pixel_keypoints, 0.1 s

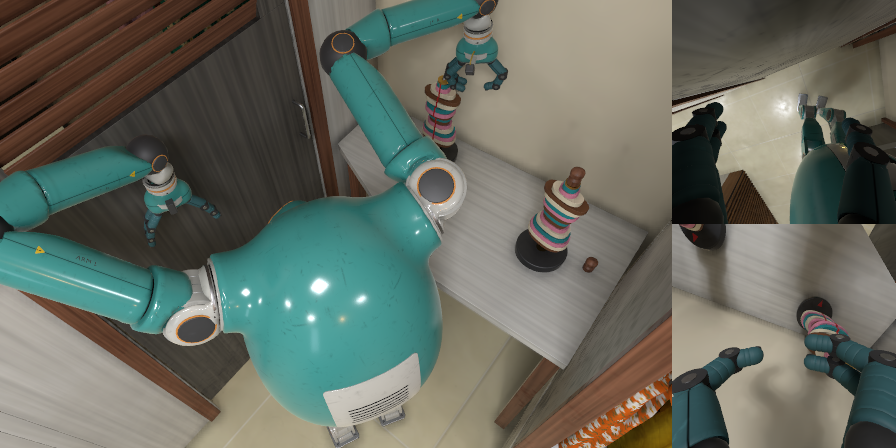R 333 -326 1150, 19 53 82, -94 -15 32, 40, tips 0 -29 130, 12 28 131, -12 28 130. L -336 3 1054, 1 54 84, 91 -36 22, 126, tips 0 75 145, 12 -74 147, -12 -74 147. Base. Camera 1113, -10 -56 -82

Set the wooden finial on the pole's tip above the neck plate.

R655250492664316491636310495t500500500i500500500m500500500 L331452500 B500500500
